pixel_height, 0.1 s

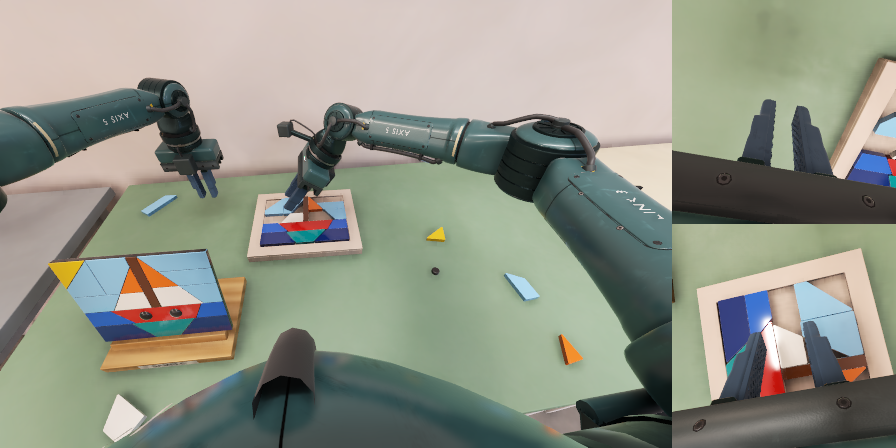R -103 376 445, -57 82 -6, -9 0 100, 35. L -301 378 473, 0 100 0, 100 0 9, 17. Base. Head -8 46. Camera 461, 0 72 70, 100 0 0

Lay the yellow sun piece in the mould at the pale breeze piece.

R290198084 L207191083 B500500499
